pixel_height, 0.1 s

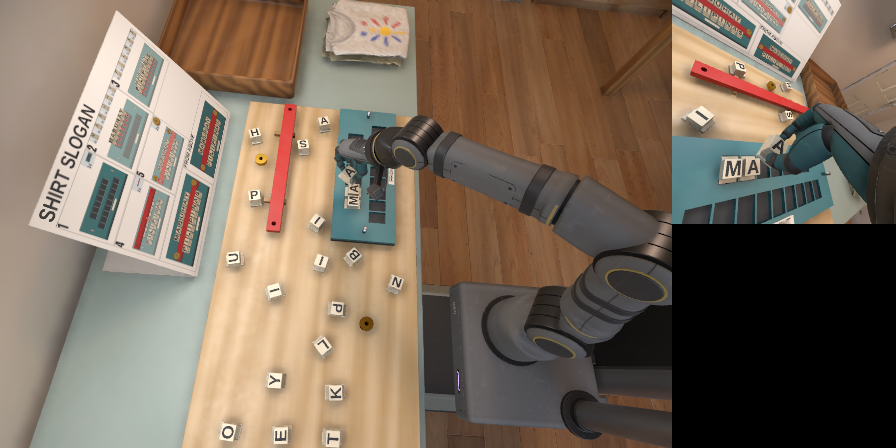R 69 630 369, 2 100 -1, -76 2 65, 11, tips 13 22 104, 13 54 105, 5 37 55. Base. Camera 739, 6 93 37, 100 -7 0

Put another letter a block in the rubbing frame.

R351149098500459502489t501508498i501492498m500500500 B500500500
